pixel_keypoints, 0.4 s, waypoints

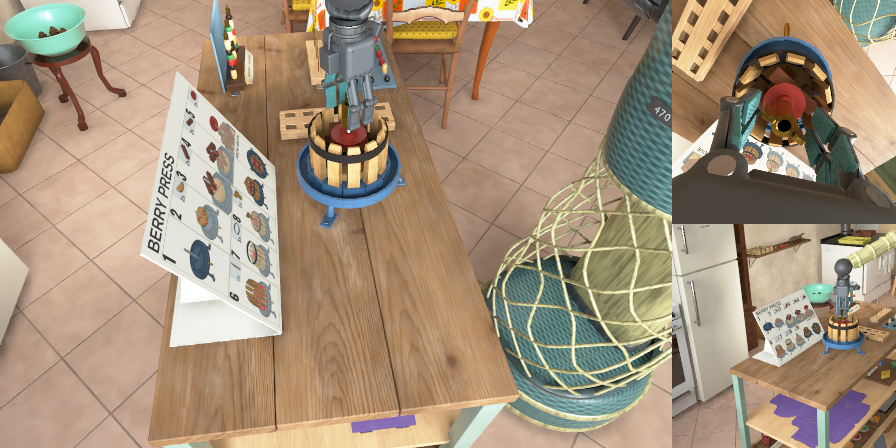R 23 -217 846, 2 63 77, 54 64 -54, 68. Base. Camera 726, -1 -64 -77

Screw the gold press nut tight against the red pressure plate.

R512237501500317487523334514 B500500500
